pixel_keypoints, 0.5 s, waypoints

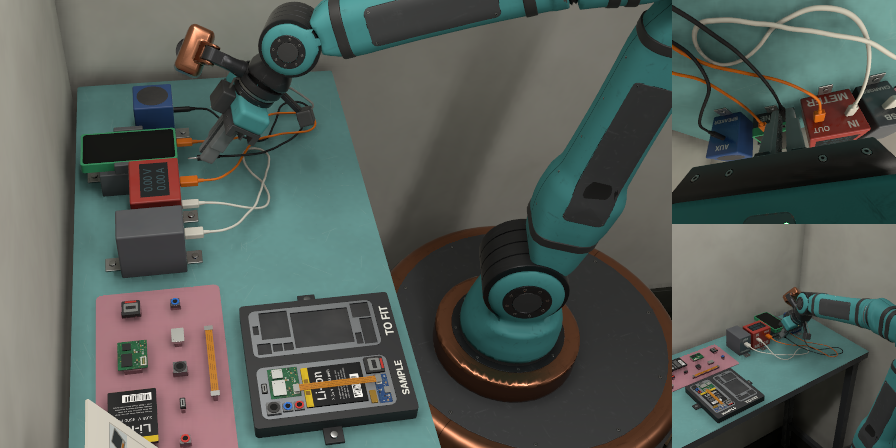R -188 -108 1409, -58 64 50, 18 70 -69, 7. Camera 1806, 5 -71 -70

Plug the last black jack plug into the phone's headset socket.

R411301502368381500369394503
